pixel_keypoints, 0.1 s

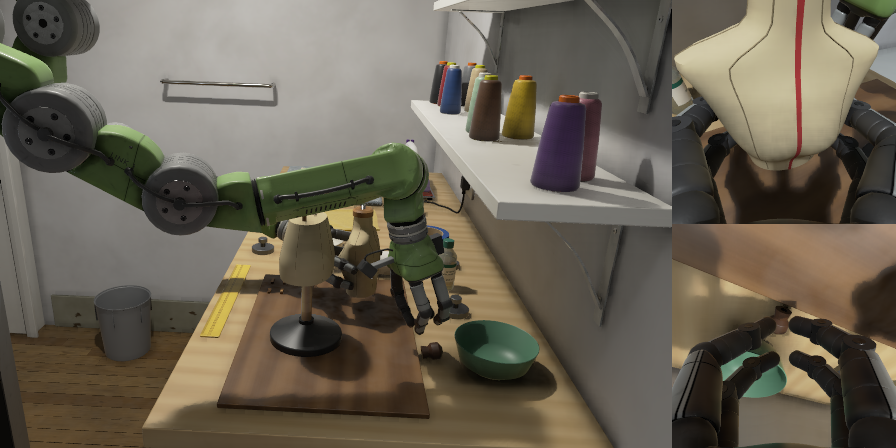R 143 154 890, 21 91 36, -38 -26 89, 10, tips 18 -14 145, 18 12 145, -18 12 145, -18 -12 145. L 48 82 1032, 83 44 -33, -48 27 -84, 86, tips 19 53 147, 18 -49 146, -18 -45 146, -18 46 147. Base. Camera 1410, 4 -94 -33

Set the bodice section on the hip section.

R574542495595644495578634499t500496501i500506501m500505501r500494501 L473520500513575506534551494t500461495i499553485m499553482r499449482 B500500500
